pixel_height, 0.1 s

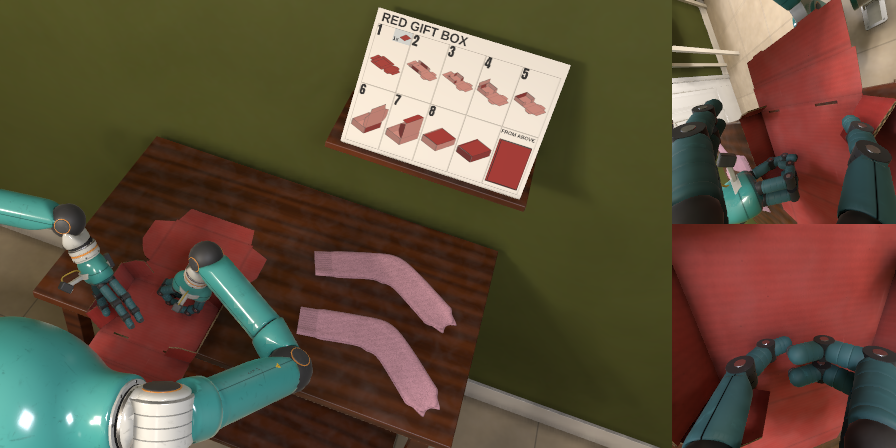R -178 1437 971, -25 96 9, -91 -27 31, 0, tips 0 0 145, 12 11 108, -12 12 108. L -300 1356 888, 45 78 -43, -57 62 53, 126, tips 0 74 145, 12 -74 147, -12 -74 146. Base. Camera 1455, 10 74 66, 99 -13 0

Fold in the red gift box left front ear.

R182310010499500499506t500488506i500501500m500501500 L118314098500500500500t500501500i500499500m500500501 B500500500
